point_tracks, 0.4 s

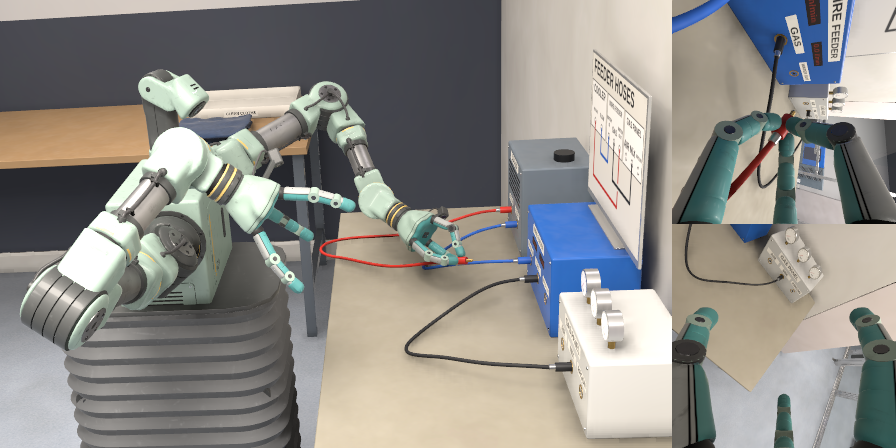R -31 27 1401, 82 52 24, 22 12 -97, 142, tips 0 -82 147, 71 41 147, -71 41 147. L 254 70 1917, 69 52 -50, 44 -85 -27, 10, tips 0 11 144, 13 -4 145, -13 -4 145. Base. Camera 880, -6 -93 -36
0: (248.9, 199.1, 1.371)
1: (304.9, 233.6, 1.479)
2: (325.6, 247.8, 1.322)
3: (0.000, -0.082, 0.147)
4: (0.071, 0.041, 0.147)
5: (-0.071, 0.041, 0.147)
10: (413.9, 226.7, 1.977)
11: (459.4, 250.5, 1.913)
12: (452.5, 262.5, 1.921)
13: (0.000, 0.011, 0.144)
14: (0.013, -0.004, 0.145)
15: (-0.013, -0.004, 0.145)
base: (0.000, 0.000, 0.000)

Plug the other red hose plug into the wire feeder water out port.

0: (248.9, 199.5, 1.371)
1: (304.9, 234.0, 1.479)
2: (325.7, 248.3, 1.322)
10: (426.3, 238.9, 1.883)
11: (478.9, 264.6, 1.847)
12: (473.8, 273.0, 1.848)
13: (0.000, 0.009, 0.143)
14: (0.000, -0.002, 0.139)
15: (-0.002, -0.001, 0.139)
